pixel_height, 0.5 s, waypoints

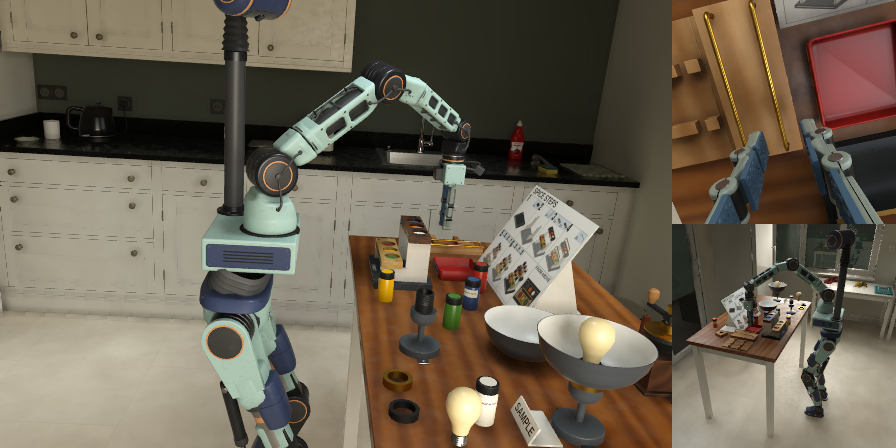R 368 491 1737, 0 100 0, 5 0 -100, 34. Base. Camera 624, 2 29 96, 100 -6 0

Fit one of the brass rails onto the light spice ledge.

R447241061501505500500 B500500500
